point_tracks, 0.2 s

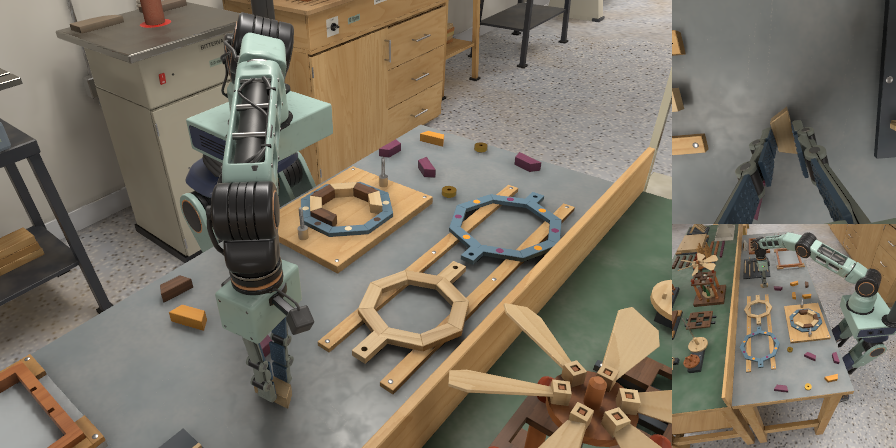R -87 217 803, 5 83 56, -53 50 -68, 23. Base. Camera 662, -5 -82 -56
0: (262.6, 314.4, 0.735)
1: (282.0, 367.2, 0.817)
2: (263.5, 388.0, 0.788)
base: (0.000, 0.000, 0.000)

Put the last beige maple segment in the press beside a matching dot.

0: (263.5, 309.7, 0.737)
1: (280.5, 365.3, 0.816)
2: (266.7, 380.6, 0.794)
